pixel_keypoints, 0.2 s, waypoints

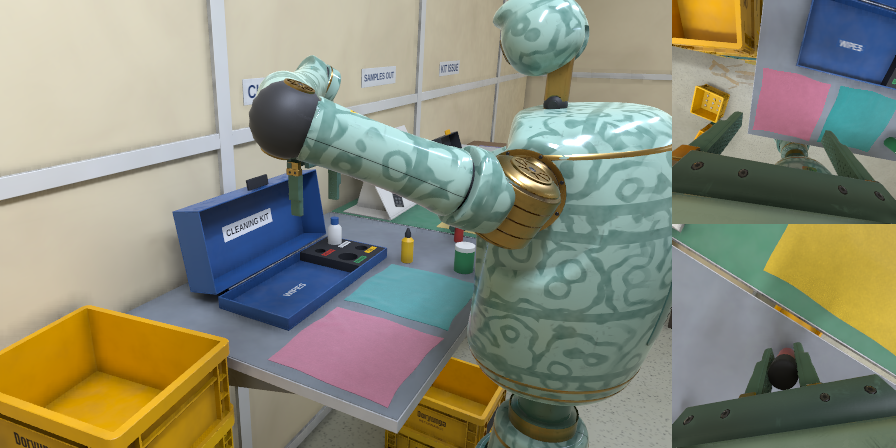R 376 8 1637, -8 78 61, 97 -8 22, 27. L -36 -43 975, 0 95 32, 52 -28 80, 110. Base. Camera 587, 0 -95 -32

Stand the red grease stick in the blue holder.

R620446490608494492614494488 L479366500 B500500500
